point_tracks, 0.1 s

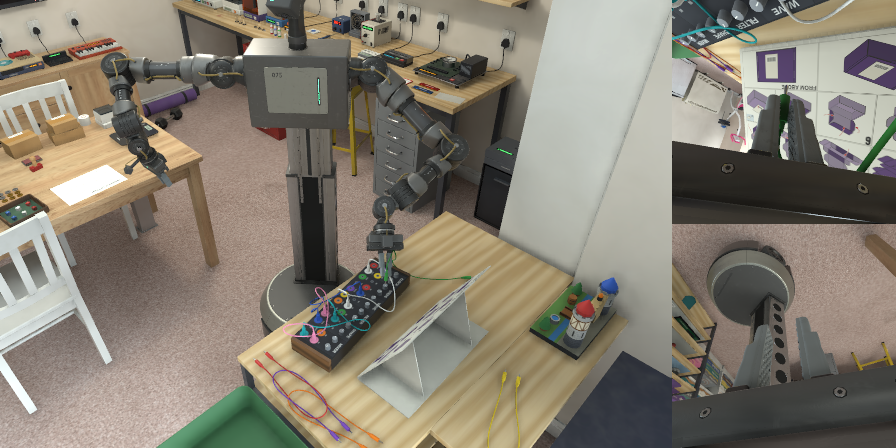R -645 -160 1971, 23 61 76, -73 -41 55, 24. L 157 155 1640, 2 98 -18, 99 1 14, 10. Base. Camera 2115, -2 -79 -62
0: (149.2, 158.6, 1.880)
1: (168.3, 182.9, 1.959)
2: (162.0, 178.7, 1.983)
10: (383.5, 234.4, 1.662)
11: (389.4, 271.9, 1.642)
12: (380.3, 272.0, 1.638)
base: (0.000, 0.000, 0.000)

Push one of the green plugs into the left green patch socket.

0: (149.2, 158.4, 1.881)
1: (168.3, 182.7, 1.960)
2: (161.9, 178.6, 1.984)
10: (372.1, 227.3, 1.694)
11: (381.7, 263.1, 1.685)
12: (375.9, 264.2, 1.680)
